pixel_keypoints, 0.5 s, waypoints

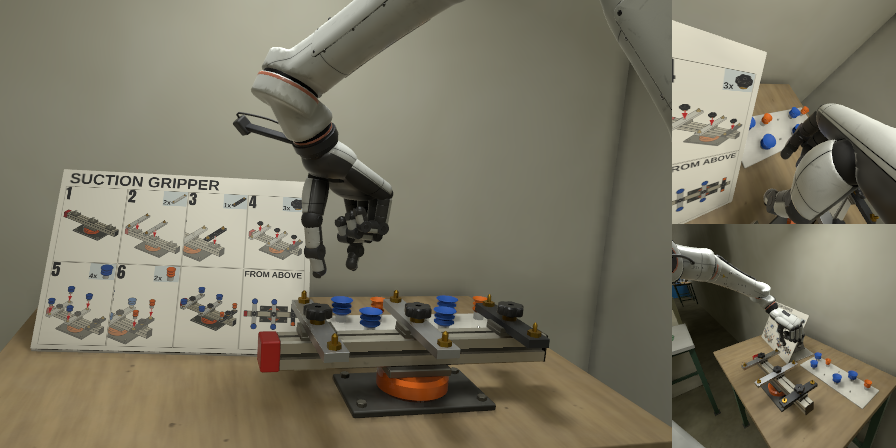R 1 58 930, -5 99 14, 66 -7 74, 33, tips 21 28 177, 22 105 178, 9 62 106, -14 58 93, -30 55 84. Base. Camera 363, 6 -99 -16

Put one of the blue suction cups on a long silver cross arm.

R510456601505564599509555603t500500500i500500500m500500500r500500500l500500500 B500500500
